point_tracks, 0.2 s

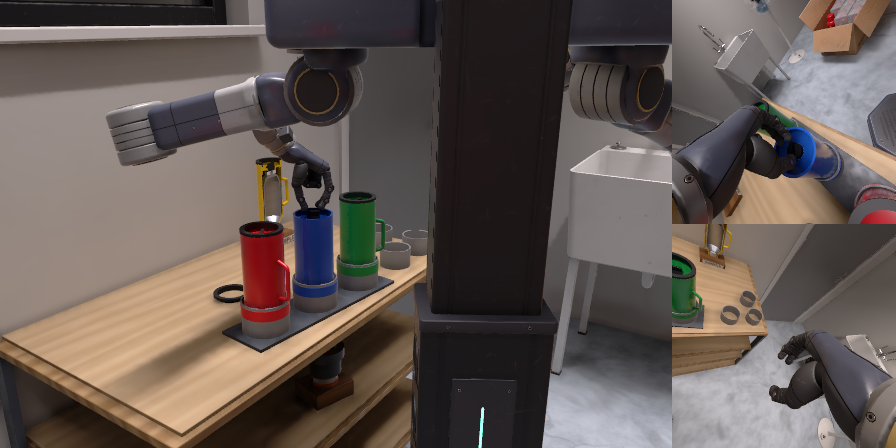R 402 -163 1296, 1 95 31, -22 -30 93, 43, tips 15 17 124, 24 76 125, 6 76 125, -10 40 66, -22 39 59. L -51 -44 1298, 1 95 31, -91 13 -39, 20, tips 15 -29 124, 23 -64 125, 6 -64 125, -10 -40 66, -21 -39 59. Base. Camera 615, -1 -95 -31
0: (527.0, 90.1, 1.258)
1: (530.0, 149.9, 1.266)
2: (515.0, 144.4, 1.325)
3: (0.015, 0.017, 0.124)
4: (0.024, 0.076, 0.125)
5: (0.006, 0.076, 0.125)
6: (-0.010, 0.040, 0.066)
7: (-0.022, 0.039, 0.059)
10: (310.4, 147.3, 1.261)
11: (302.7, 203.8, 1.290)
12: (320.1, 201.5, 1.306)
13: (0.015, -0.029, 0.124)
14: (0.023, -0.064, 0.125)
15: (0.006, -0.064, 0.125)
16: (-0.010, -0.040, 0.066)
17: (-0.021, -0.039, 0.059)
base: (0.000, 0.000, 0.000)

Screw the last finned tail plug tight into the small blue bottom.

0: (527.1, 90.2, 1.259)
1: (530.2, 149.9, 1.266)
2: (515.0, 144.5, 1.325)
3: (0.015, 0.018, 0.124)
5: (0.006, 0.075, 0.125)
6: (-0.010, 0.040, 0.065)
7: (-0.021, 0.039, 0.060)
10: (310.4, 147.1, 1.261)
11: (304.6, 204.4, 1.284)
12: (318.3, 200.5, 1.312)
15: (0.007, -0.065, 0.125)
16: (-0.010, -0.040, 0.065)
